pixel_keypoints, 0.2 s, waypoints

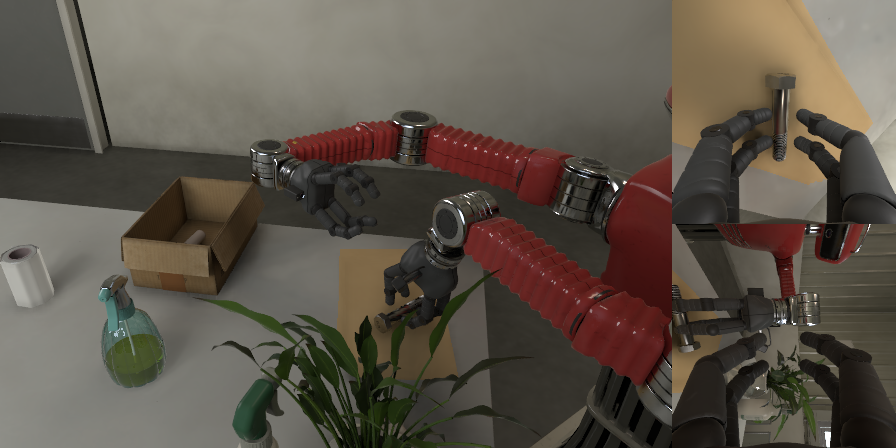R 45 -22 880, 72 39 -58, 3 -84 -54, 37, tips 18 -27 147, 18 26 147, -18 26 146, -18 -27 147. L 122 140 939, -26 62 74, -57 -71 40, 26, tips 18 21 146, 18 -21 146, -18 -21 146, -18 20 146. Camera 642, -1 -85 -53

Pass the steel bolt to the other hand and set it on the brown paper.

R475440500525502501527454498i500500500m500500500r500500499 L596559499559600501578635498t500502500i500497500m500498500r500503500
